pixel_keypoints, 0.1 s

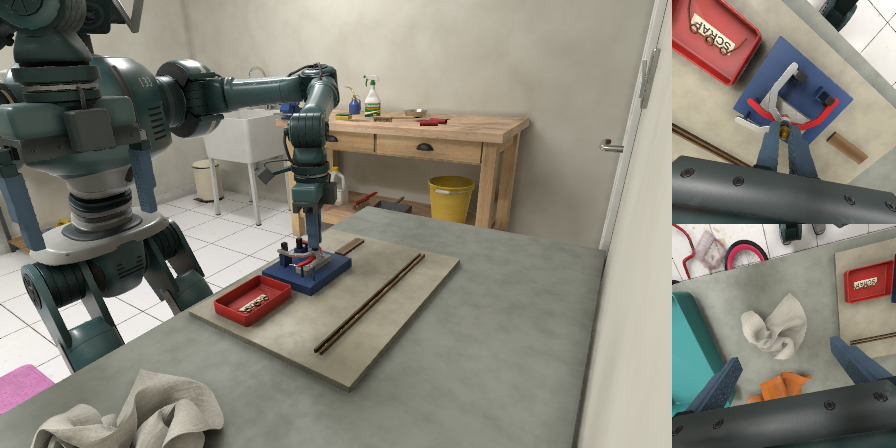R -257 -7 438, 3 93 37, 56 -32 77, 110. L -41 29 796, 3 93 37, 18 -37 91, 12. Base. Camera 413, -3 -93 -37

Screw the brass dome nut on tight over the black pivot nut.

R230316500 L475433501482519494474526507 B500500500
